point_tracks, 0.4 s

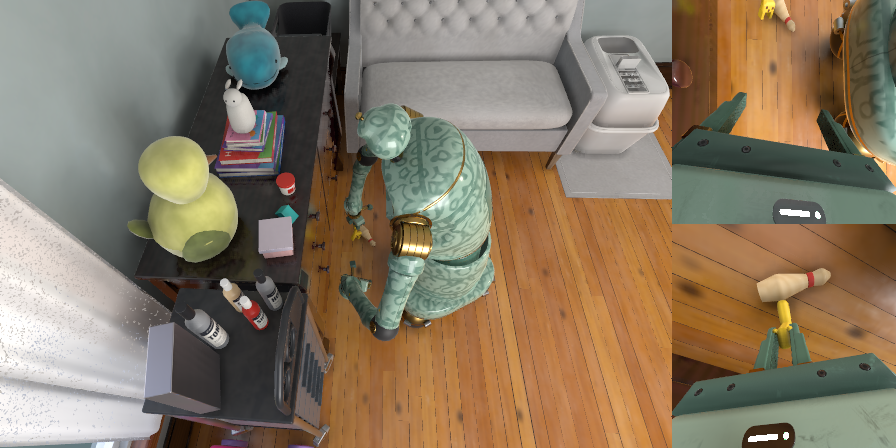R 110 10 1993, 13 50 86, 53 69 -49, 17. L 98 247 1668, 20 -2 98, 96 21 -19, 100. Camera 1833, -6 -53 -84
0: (353.7, 213.1, 1.891)
1: (353.7, 222.5, 2.002)
2: (357.5, 227.3, 1.984)
10: (352.8, 283.0, 1.551)
11: (369.9, 281.5, 1.657)
12: (343.9, 275.2, 1.680)

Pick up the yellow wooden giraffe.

0: (355.9, 211.5, 1.894)
1: (356.7, 222.1, 2.002)
2: (358.7, 224.7, 1.992)
